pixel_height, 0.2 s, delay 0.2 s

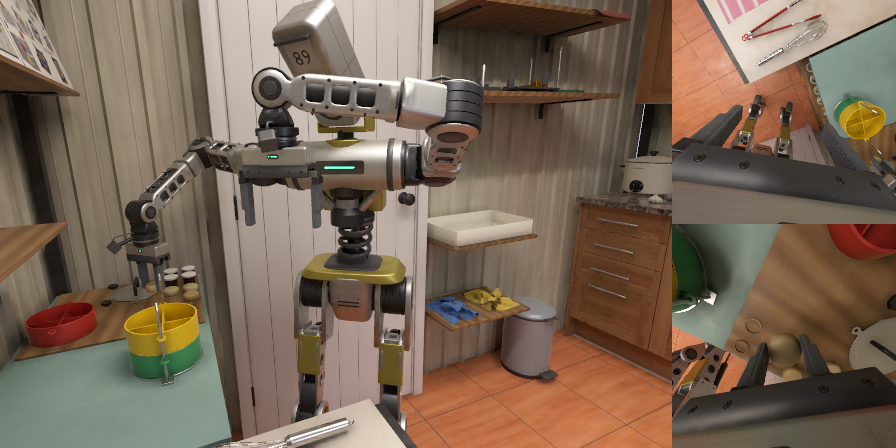R -525 397 981, 0 100 0, -93 0 37, 43. L -95 139 623, 0 100 0, -97 0 24, 110. Base. Camera 503, -1 23 97, 100 3 0

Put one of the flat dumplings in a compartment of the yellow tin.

R137286132500500500499 L282218364 B500500500
